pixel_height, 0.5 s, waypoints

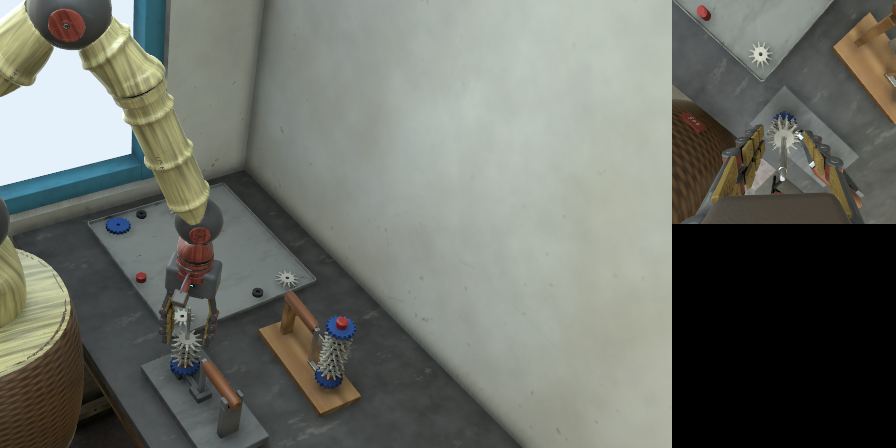R -88 1156 1071, -1 100 0, 99 1 -13, 63. Base. Camera 1295, 11 62 78, 99 -17 0

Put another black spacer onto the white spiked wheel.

R189322160500500500502 B500500500
